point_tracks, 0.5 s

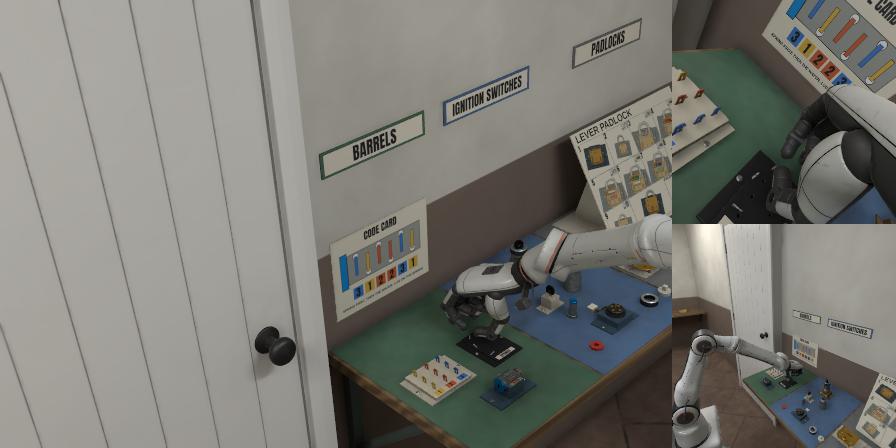R 286 230 1832, -6 81 58, -84 -36 41, 2, tips 24 50 154, 26 84 157, 9 61 105, -14 57 94, -30 55 84. Base. Camera 1144, -8 -87 -49
0: (478.4, 287.6, 1.763)
1: (474.1, 333.2, 1.827)
2: (464.8, 329.0, 1.836)
3: (0.024, 0.050, 0.154)
4: (0.026, 0.084, 0.157)
5: (0.009, 0.061, 0.105)
6: (-0.014, 0.057, 0.094)
7: (-0.030, 0.055, 0.084)
base: (0.000, 0.000, 0.000)

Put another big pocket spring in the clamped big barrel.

0: (477.2, 292.5, 1.763)
1: (472.8, 337.9, 1.828)
2: (463.7, 333.7, 1.837)
4: (0.026, 0.084, 0.156)
5: (0.009, 0.062, 0.105)
